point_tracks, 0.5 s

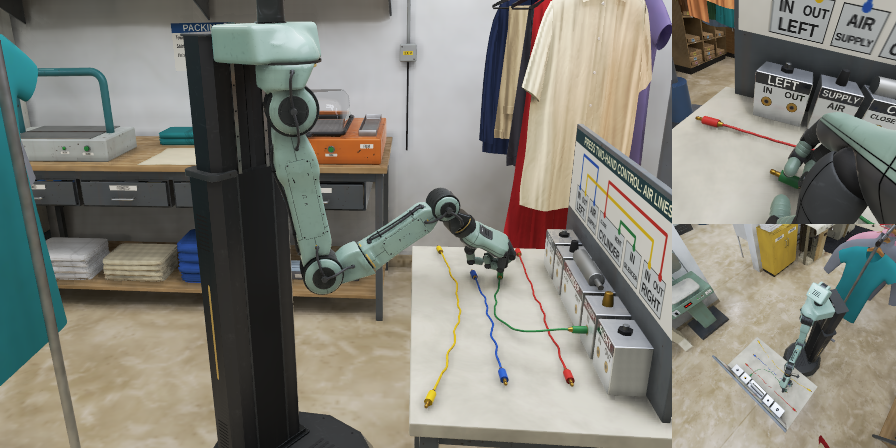R 413 113 1669, 11 73 68, 97 6 -23, 13, tips 23 33 129, 24 79 130, 8 52 89, -13 49 80. Base. Camera 707, -2 -94 -34
0: (490.5, 233.1, 1.588)
1: (481.5, 264.4, 1.673)
2: (494.1, 265.3, 1.666)
3: (0.023, 0.033, 0.129)
4: (0.024, 0.079, 0.130)
5: (0.008, 0.052, 0.089)
6: (-0.013, 0.049, 0.080)
base: (0.000, 0.000, 0.000)

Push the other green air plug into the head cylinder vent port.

0: (500.4, 237.3, 1.557)
1: (491.9, 269.1, 1.642)
2: (504.9, 270.3, 1.633)
5: (0.008, 0.052, 0.090)
